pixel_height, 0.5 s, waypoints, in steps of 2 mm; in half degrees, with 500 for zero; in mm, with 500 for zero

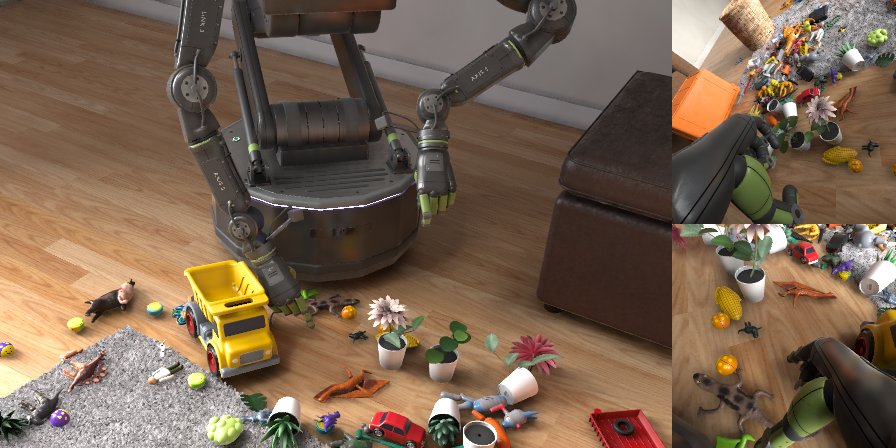R -35 1075 1390, 38 85 36, 32 24 -92, 71, tips 15 -12 123, 15 104 124, 6 44 74, -10 40 66, -21 39 60. L 204 847 1386, 0 100 1, -3 -1 100, 31, tips 16 -15 107, 16 -78 107, 6 -44 74, -10 -40 66, -21 -39 60. Camera 1119, 2 53 85, 100 -3 0

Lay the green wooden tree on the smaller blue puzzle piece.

R301302021500500500464t500526501i500475501m500500500r500500500l500500500 L422217136500500500499t500501500i500500500m500500500r500500500l500500500
